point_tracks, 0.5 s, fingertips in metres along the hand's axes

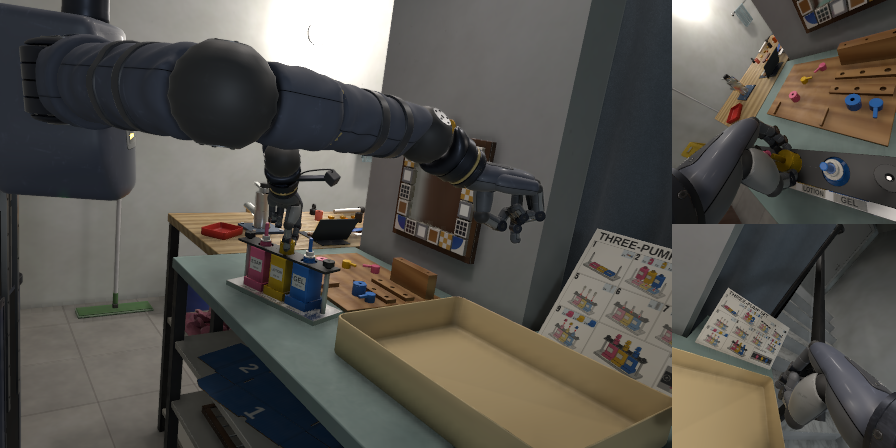R 263 18 798, 30 90 33, 92 -36 15, 0, tips 21 44 80, 18 47 124, 6 44 75, -10 40 66, -22 39 60. L -106 41 1206, -13 97 22, -9 21 -97, 27, tips 16 -26 124, 23 -67 125, 6 -69 125, -10 -40 65, -21 -39 58. Base. Camera 456, 12 -97 -22
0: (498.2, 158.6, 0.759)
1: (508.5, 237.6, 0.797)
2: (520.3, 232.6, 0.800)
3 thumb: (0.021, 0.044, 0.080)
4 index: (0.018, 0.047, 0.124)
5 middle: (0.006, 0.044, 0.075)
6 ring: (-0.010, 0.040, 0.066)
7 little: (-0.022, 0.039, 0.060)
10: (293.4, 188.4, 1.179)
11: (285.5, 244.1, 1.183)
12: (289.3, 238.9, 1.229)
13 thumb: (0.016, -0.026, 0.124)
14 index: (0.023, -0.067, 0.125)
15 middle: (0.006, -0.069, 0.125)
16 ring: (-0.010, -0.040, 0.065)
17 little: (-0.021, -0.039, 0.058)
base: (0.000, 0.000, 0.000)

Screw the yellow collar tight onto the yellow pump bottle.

0: (497.7, 158.0, 0.759)
1: (508.1, 237.0, 0.797)
2: (519.9, 232.1, 0.800)
4 index: (0.018, 0.048, 0.125)
7 little: (-0.023, 0.038, 0.060)
10: (293.3, 188.5, 1.179)
11: (280.5, 241.5, 1.198)
12: (293.5, 241.6, 1.213)
13 thumb: (0.015, -0.036, 0.122)
14 index: (0.023, -0.062, 0.124)
15 middle: (0.006, -0.064, 0.124)
16 ring: (-0.010, -0.040, 0.059)
17 little: (-0.020, -0.040, 0.054)
